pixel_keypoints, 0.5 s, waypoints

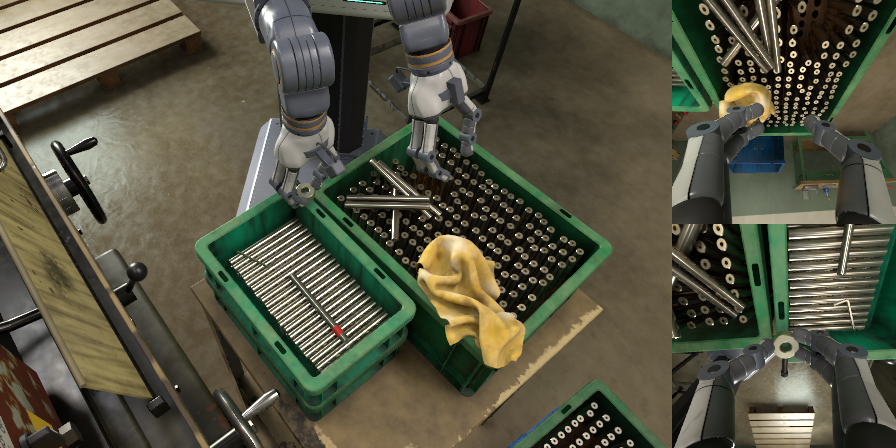R -46 -55 843, -3 56 83, -77 52 -38, 19, tips 0 -18 144, 12 18 146, -12 18 146. L 170 -96 785, 31 75 59, 75 -57 34, 44, tips 0 31 145, 12 -30 146, -12 -30 146. Camera 1617, 3 -57 -82

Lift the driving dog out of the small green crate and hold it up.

R470379517477450512466461518t500527487i500477490m500477490 L598291500629383501598419499t500500500i500500500m500500500
